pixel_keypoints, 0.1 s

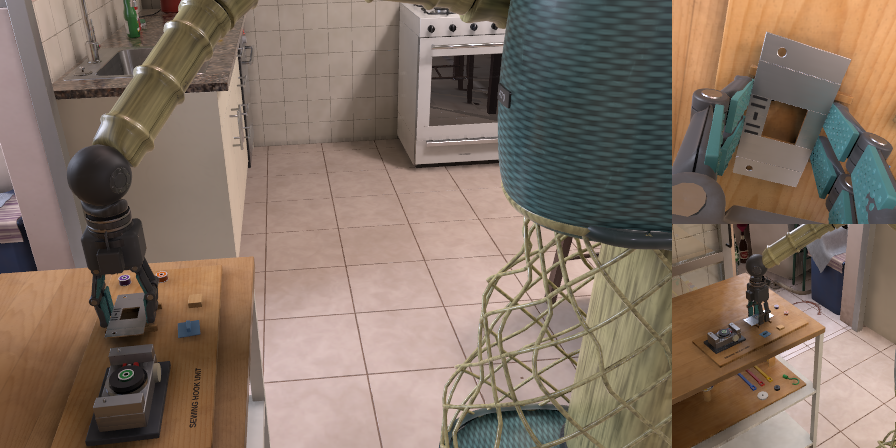R -332 134 988, 2 88 47, 99 -8 11, 58. Camera 1459, -3 -88 -47

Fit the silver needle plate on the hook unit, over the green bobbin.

R275501484267604485313598484
